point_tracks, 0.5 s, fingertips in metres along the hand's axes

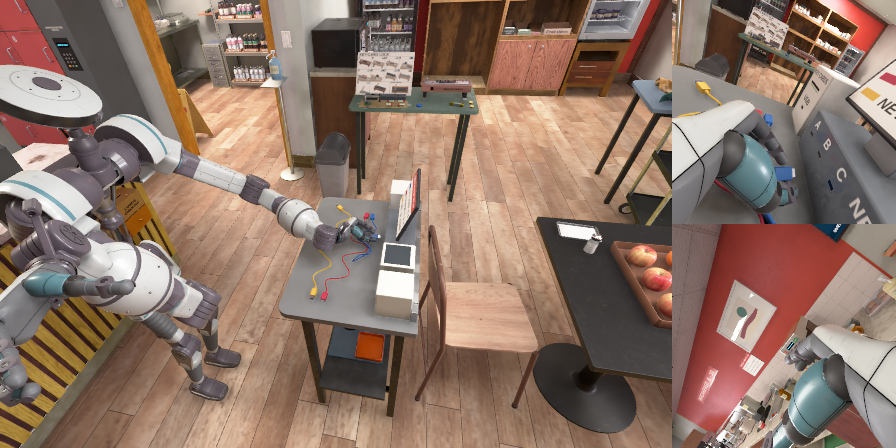R -325 131 417, 94 15 -30, -33 59 -74, 119, tips 21 -14 152, 30 130 154, 6 130 155. L 156 48 1454, 86 38 34, 1 65 -76, 14, tips 21 -34 153, 23 -83 155, 9 -54 92. Base. Camera 1023, -6 -76 -65
0: (12.1, 305.8, 0.453)
1: (119.4, 287.1, 0.468)
2: (16.4, 379.6, 0.365)
3 thumb: (0.021, -0.014, 0.152)
4 index: (0.030, 0.130, 0.154)
5 middle: (0.006, 0.130, 0.155)
10: (347.4, 223.6, 1.413)
11: (371.2, 236.7, 1.441)
12: (370.5, 231.4, 1.467)
13 thumb: (0.021, -0.034, 0.153)
14 index: (0.023, -0.083, 0.155)
15 middle: (0.009, -0.054, 0.092)
base: (0.000, 0.000, 0.000)

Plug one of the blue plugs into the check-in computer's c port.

0: (12.3, 305.9, 0.453)
1: (119.5, 287.1, 0.468)
2: (16.7, 379.5, 0.366)
10: (347.3, 224.9, 1.427)
11: (370.8, 237.3, 1.458)
12: (370.0, 232.5, 1.481)
13 thumb: (0.021, -0.036, 0.153)
14 index: (0.023, -0.081, 0.154)
15 middle: (0.008, -0.054, 0.093)
